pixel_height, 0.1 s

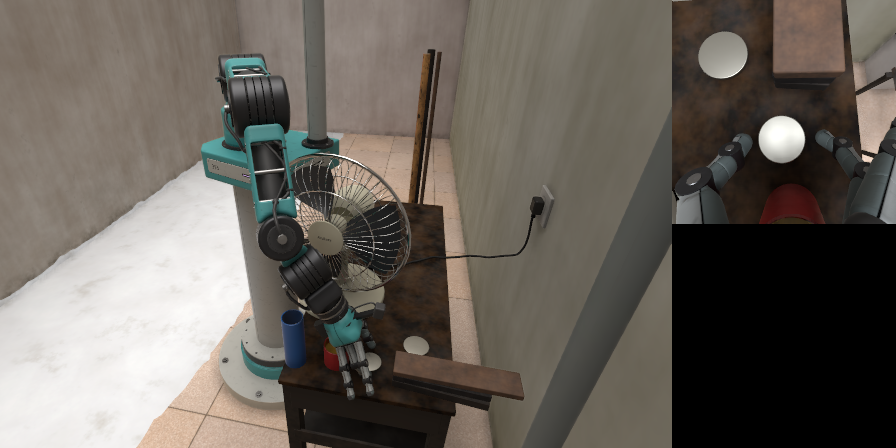R 59 599 506, 51 86 -9, -18 1 -98, 55, tips 0 -36 122, 19 86 108, 0 34 123, -19 86 108. Camera 618, 0 51 86, 100 1 0

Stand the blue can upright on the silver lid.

R367355022500500500501t500500500i500500500m500500500r500500500
